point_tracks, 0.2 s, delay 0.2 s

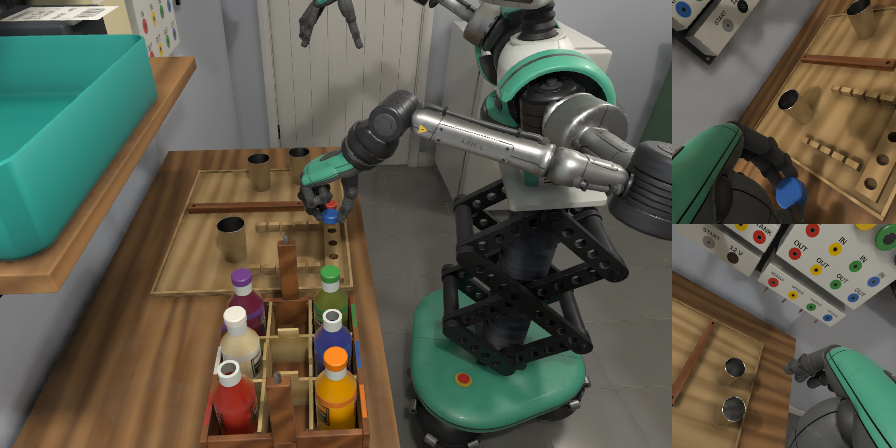R -9 -391 1008, 1 81 58, -99 -9 14, 96, tips 15 -12 123, 21 106 124, 4 106 125, -13 107 122, -28 104 102. L -8 -19 777, 1 81 58, 89 26 -37, 21, tips 15 -29 124, 24 -65 126, 6 -64 125, -10 -43 56, -22 -42 51. Base. Camera 641, 0 -81 -58
0: (330.0, -21.5, 0.938)
1: (357.5, 41.9, 0.999)
2: (304.3, 39.9, 1.016)
3: (0.015, -0.012, 0.123)
4: (0.021, 0.106, 0.124)
5: (0.004, 0.106, 0.125)
6: (-0.013, 0.107, 0.122)
7: (-0.028, 0.104, 0.102)
10: (328.9, 146.0, 0.707)
11: (340.9, 214.9, 0.770)
12: (319.1, 208.8, 0.785)
13: (0.015, -0.029, 0.124)
14: (0.024, -0.065, 0.126)
15: (0.006, -0.064, 0.125)
16: (-0.010, -0.043, 0.056)
17: (-0.022, -0.042, 0.051)
base: (0.000, 0.000, 0.000)

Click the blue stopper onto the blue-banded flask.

0: (330.0, -21.5, 0.937)
1: (357.5, 41.9, 0.999)
2: (304.4, 39.8, 1.015)
10: (326.9, 164.8, 0.616)
11: (336.4, 240.0, 0.681)
12: (320.6, 235.3, 0.690)
13: (0.018, -0.049, 0.118)
14: (0.022, -0.054, 0.123)
15: (0.005, -0.055, 0.121)
16: (-0.010, -0.044, 0.056)
17: (-0.021, -0.042, 0.051)
